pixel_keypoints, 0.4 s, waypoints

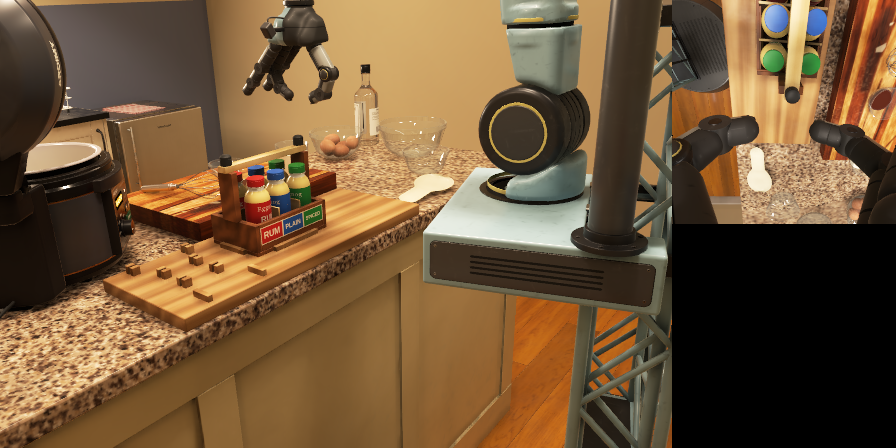R -70 -253 1214, 1 93 37, -77 -22 59, 47, tips 0 -36 160, 30 123 158, 0 34 162, -30 125 157. Camera 470, -5 -94 -34

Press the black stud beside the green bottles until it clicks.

R483167452502268447468264460t500489515i500502499m500511514r500500500
